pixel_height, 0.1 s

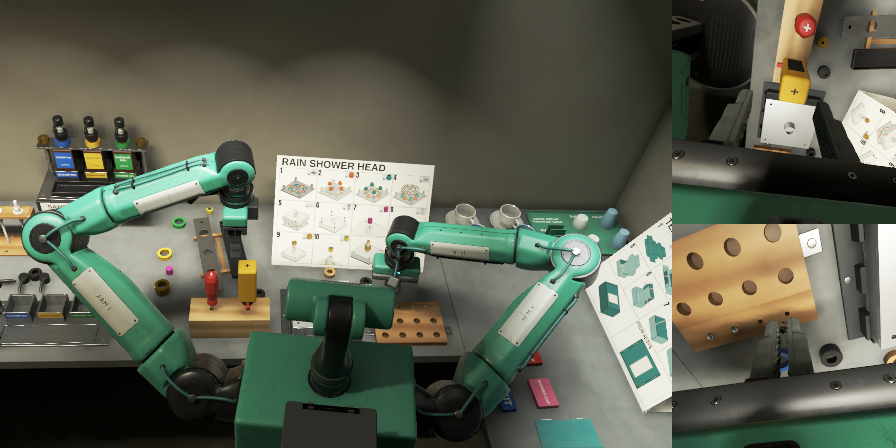R 252 1221 1047, 1 100 0, -100 0 5, 8. L -120 982 961, -1 100 0, -8 0 100, 58. Base. Camera 1306, 6 69 72, 100 -9 0

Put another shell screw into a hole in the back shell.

R371295093500500500493 L235240324500500500500
